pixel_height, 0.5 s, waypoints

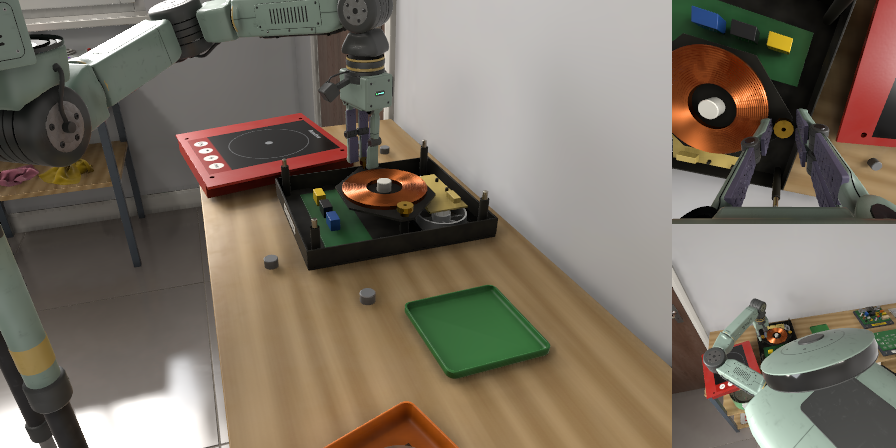R 41 370 893, 0 100 0, -51 0 86, 30. Base. Camera 441, -2 50 87, 100 3 0

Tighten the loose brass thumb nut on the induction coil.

R365153072500361499500 B500500500
